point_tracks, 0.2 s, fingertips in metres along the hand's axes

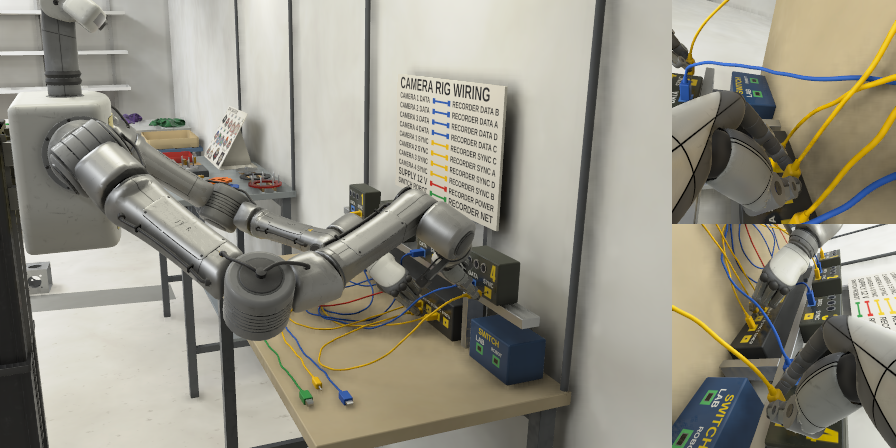R 260 129 1336, 59 68 44, -33 -29 90, 2, tips 16 38 134, 17 62 135, 7 49 67, -11 47 60. L 178 195 1585, 61 68 40, -35 -21 91, 2, tips 17 -38 133, 17 -63 135, 7 -49 67, -11 -47 60. Base. Camera 652, 0 -96 -27
0: (436.4, 249.1, 1.284)
1: (472.1, 292.0, 1.326)
2: (466.4, 287.8, 1.346)
3 thumb: (0.016, 0.038, 0.134)
4 index: (0.017, 0.062, 0.135)
5 middle: (0.007, 0.049, 0.067)
6 ring: (-0.011, 0.047, 0.060)
10: (381.7, 273.6, 1.537)
11: (410.3, 306.3, 1.595)
12: (414.5, 309.3, 1.575)
13 thumb: (0.017, -0.038, 0.133)
14 index: (0.017, -0.063, 0.135)
15 middle: (0.007, -0.049, 0.067)
16 ring: (-0.011, -0.047, 0.060)
base: (0.000, 0.000, 0.000)

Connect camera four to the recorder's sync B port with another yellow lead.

0: (438.5, 249.1, 1.285)
1: (473.9, 291.8, 1.329)
2: (468.6, 287.9, 1.347)
3 thumb: (0.020, 0.055, 0.129)
4 index: (0.020, 0.045, 0.129)
5 middle: (0.007, 0.049, 0.068)
10: (383.8, 272.8, 1.540)
11: (412.3, 305.6, 1.597)
12: (416.4, 308.5, 1.578)
13 thumb: (0.020, -0.053, 0.128)
14 index: (0.020, -0.046, 0.129)
16 ring: (-0.011, -0.047, 0.059)
